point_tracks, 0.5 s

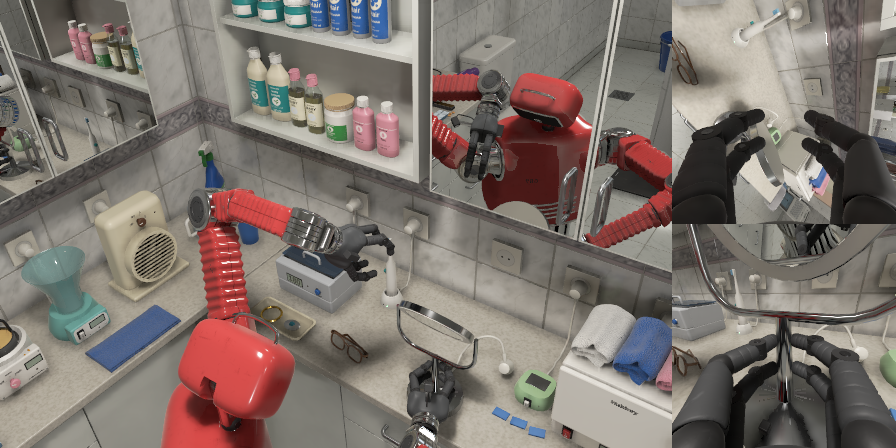R 233 349 1537, 25 -54 80, 97 9 -25, 11, tips 18 -13 145, 18 14 146, -18 15 145, -18 -14 146. L 89 73 1434, 64 26 72, 58 -78 -24, 44, tips 18 30 147, 18 -30 147, -18 -30 146, -18 30 146. Camera 1281, -8 -81 -58
0: (426.5, 409.6, 1.441)
1: (427.1, 369.6, 1.541)
2: (440.1, 371.5, 1.533)
3: (0.018, -0.013, 0.145)
4: (0.018, 0.014, 0.146)
5: (-0.018, 0.015, 0.145)
6: (-0.018, -0.014, 0.146)
10: (340.5, 243.1, 1.347)
11: (383.7, 245.2, 1.426)
12: (366.5, 267.2, 1.441)
13: (0.018, 0.030, 0.147)
14: (0.018, -0.030, 0.147)
15: (-0.018, -0.030, 0.146)
16: (-0.018, 0.030, 0.146)

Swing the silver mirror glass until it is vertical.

0: (426.4, 409.4, 1.440)
1: (429.3, 369.6, 1.539)
2: (437.8, 370.9, 1.534)
3: (0.018, 0.016, 0.129)
4: (0.018, -0.026, 0.119)
5: (-0.018, -0.025, 0.120)
6: (-0.018, 0.025, 0.120)
10: (344.6, 262.2, 1.317)
11: (390.6, 271.1, 1.388)
12: (375.9, 297.1, 1.385)
